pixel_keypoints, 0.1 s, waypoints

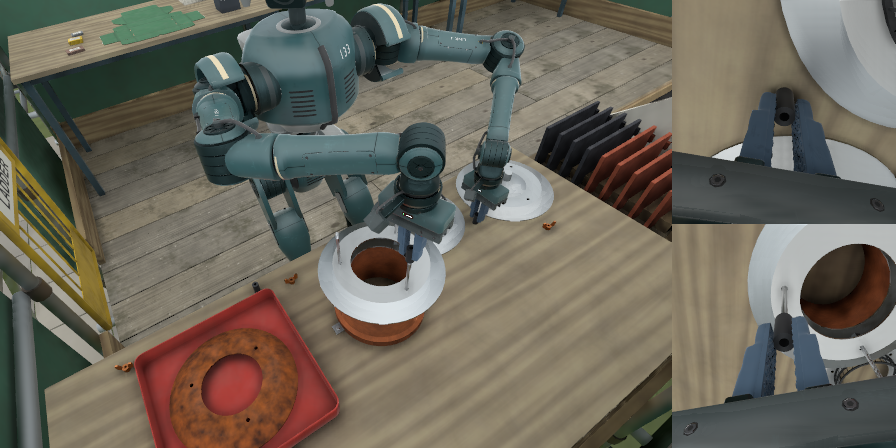R 129 45 678, 7 68 73, -79 -40 45, 15. L 391 -25 1079, 7 68 73, -55 -58 60, 15. Base. Camera 829, -7 -68 -73

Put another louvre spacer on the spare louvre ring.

R575505577575573572566566561 L648436499637482495642487503
